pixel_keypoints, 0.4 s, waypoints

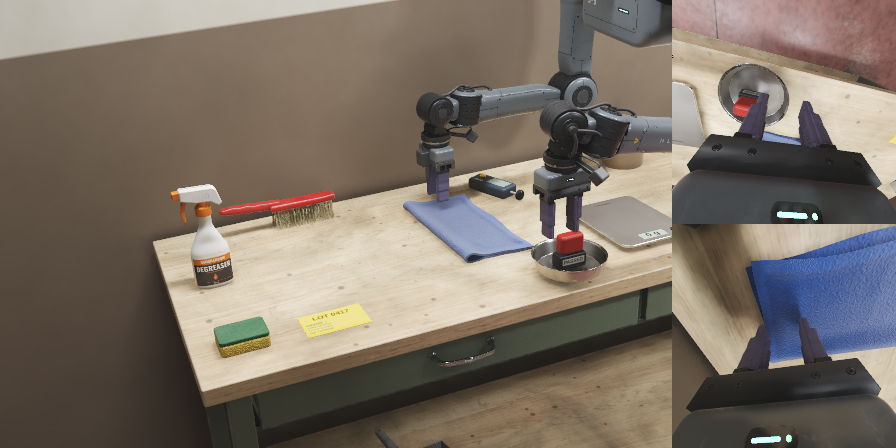R 246 -76 1998, 8 90 42, 34 37 -86, 42. L 427 6 1574, 9 90 43, -93 23 -30, 45. Camera 843, -8 -90 -42

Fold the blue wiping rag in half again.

R598395506594457506606470506 L723416500707509500736498500
